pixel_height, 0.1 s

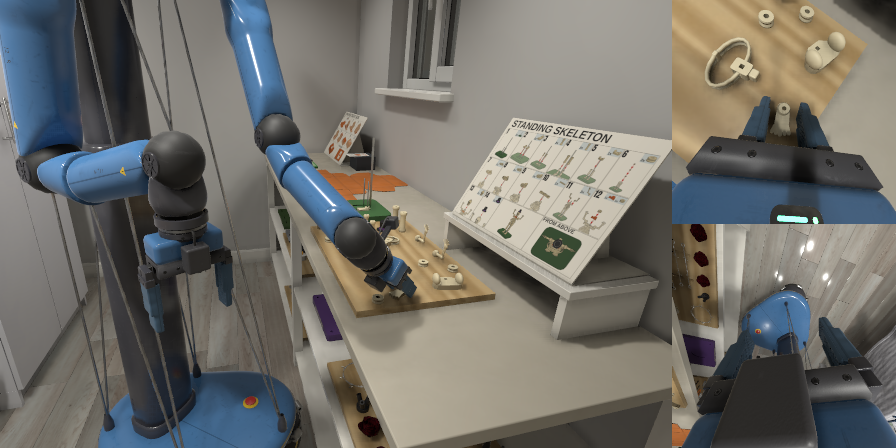R -209 327 502, -1 100 0, -74 0 -67, 94. L 154 429 759, 51 71 49, 69 0 -72, 39. Base. Camera 466, 1 35 94, 100 -2 0

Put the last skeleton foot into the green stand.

R192307138 L400285036500501500461 B500500500
